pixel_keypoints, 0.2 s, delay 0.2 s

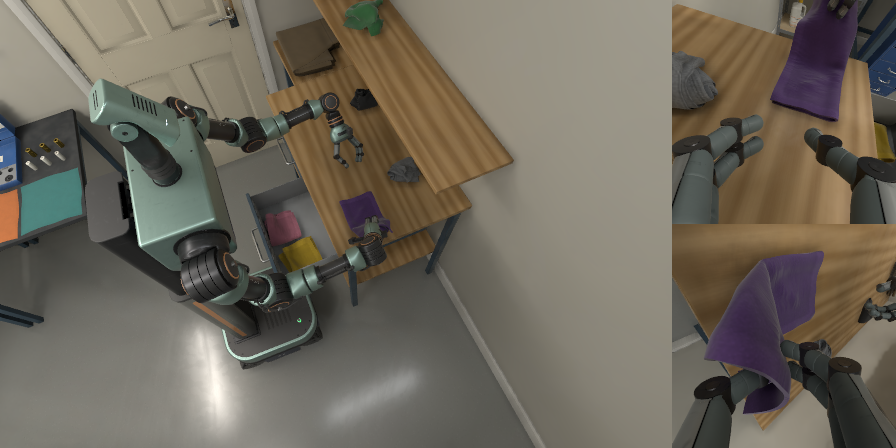R 136 3 1369, 12 -33 94, -30 -91 -28, 0, tips 0 -12 146, 12 4 146, -12 7 147. L 62 -244 1497, 39 87 31, -82 48 -31, 39, tips 0 28 145, 12 -28 146, -12 -27 147. Base. Camera 2148, -6 -44 -90

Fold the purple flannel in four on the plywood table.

R536514497537500497536496499t500524487i500483491m500480490 L503362500t500500500i500499500m500500500 B500500500
